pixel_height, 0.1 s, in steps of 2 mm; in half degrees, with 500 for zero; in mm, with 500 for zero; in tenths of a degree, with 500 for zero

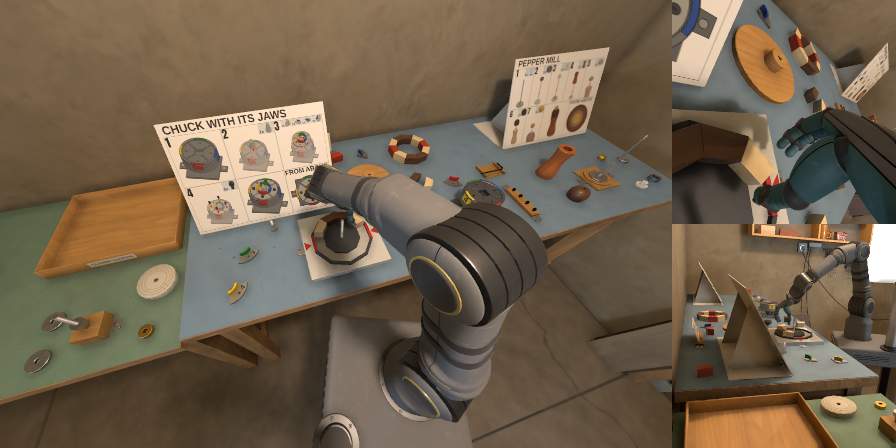R 66 517 408, 16 98 -12, 63 0 78, 46, tips 12 10 105, 18 68 105, 3 69 106. Base. Camera 1430, 0 81 59, 100 0 0

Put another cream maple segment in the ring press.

R377220463505529505501t500500500i500500500m500500500
